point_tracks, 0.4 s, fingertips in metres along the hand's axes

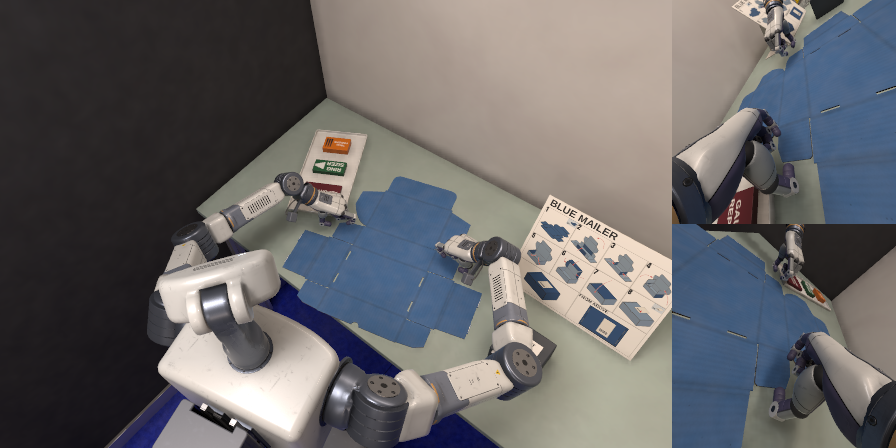R 332 115 1512, 2 49 87, -69 -62 37, 29, tips 16 16 107, 16 78 107, 6 44 74, -10 40 66, -21 39 60. L 12 4 1638, 26 58 77, -96 5 28, 29, tips 16 -16 107, 16 -78 108, 6 -43 74, -10 -40 66, -22 -39 60. Base. Camera 1352, -12 -57 -81
0: (458.3, 243.9, 1.408)
1: (457.5, 268.6, 1.503)
2: (444.2, 257.5, 1.521)
3 thumb: (0.016, 0.016, 0.107)
4 index: (0.016, 0.078, 0.107)
5 middle: (0.006, 0.044, 0.074)
6 ring: (-0.010, 0.040, 0.066)
7 little: (-0.021, 0.039, 0.060)
10: (328.4, 200.7, 1.545)
11: (331.1, 224.7, 1.645)
12: (346.4, 223.9, 1.631)
13 thumb: (0.016, -0.016, 0.107)
14 index: (0.016, -0.078, 0.108)
15 middle: (0.006, -0.043, 0.074)
16 ring: (-0.010, -0.040, 0.066)
17 little: (-0.022, -0.039, 0.060)
base: (0.000, 0.000, 0.000)

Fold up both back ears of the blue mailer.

0: (458.2, 245.0, 1.412)
1: (457.5, 269.5, 1.508)
2: (444.2, 258.4, 1.526)
3 thumb: (0.016, 0.016, 0.106)
5 middle: (0.006, 0.044, 0.073)
7 little: (-0.021, 0.039, 0.059)
10: (328.8, 202.0, 1.549)
11: (331.5, 225.7, 1.650)
12: (346.8, 224.9, 1.636)
17 little: (-0.021, -0.039, 0.060)
